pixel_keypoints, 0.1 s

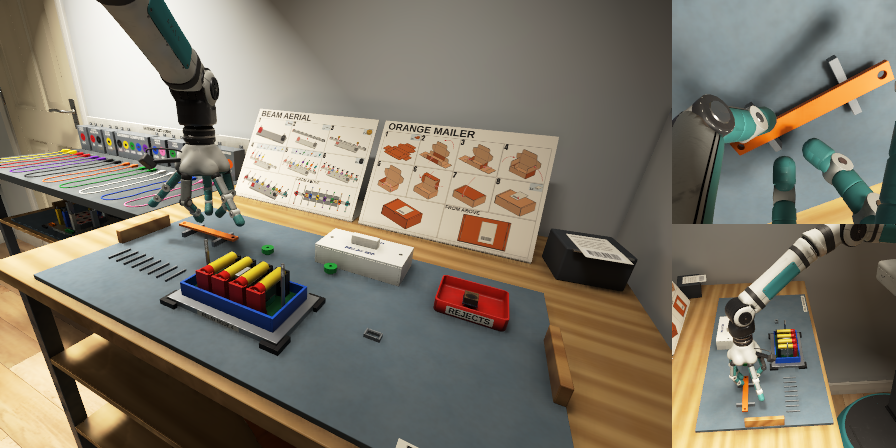R -279 -25 707, -5 93 37, 36 -33 87, 30, tips 0 -23 146, 113 -37 129, 14 18 147, -13 19 147, -111 -36 131. Base. Camera 338, 5 -92 -38

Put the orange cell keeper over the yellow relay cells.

R366404523362490521380479525t500500500i500500500m500500500r500501500l498499499 B500500500
